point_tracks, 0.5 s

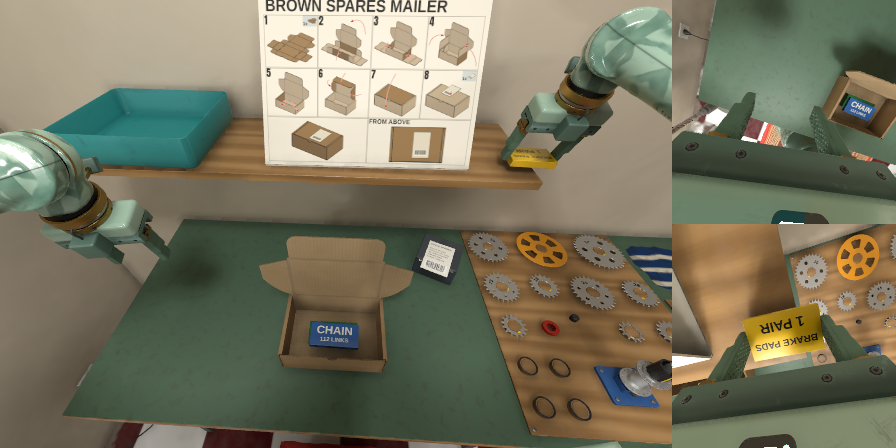R 390 -140 561, 2 48 88, 100 7 -6, 84. L -336 52 481, -1 53 85, 99 -8 6, 68. Base. Head -6 45. Camera 736, 0 -70 -71
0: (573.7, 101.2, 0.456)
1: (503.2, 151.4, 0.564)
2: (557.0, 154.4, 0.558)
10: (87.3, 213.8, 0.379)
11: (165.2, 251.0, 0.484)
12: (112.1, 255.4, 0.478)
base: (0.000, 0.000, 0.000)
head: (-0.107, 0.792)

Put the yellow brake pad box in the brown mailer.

0: (547.4, 103.7, 0.403)
1: (478.1, 158.8, 0.511)
2: (531.3, 161.9, 0.505)
10: (87.0, 213.9, 0.379)
11: (165.0, 251.1, 0.483)
12: (111.9, 255.5, 0.478)
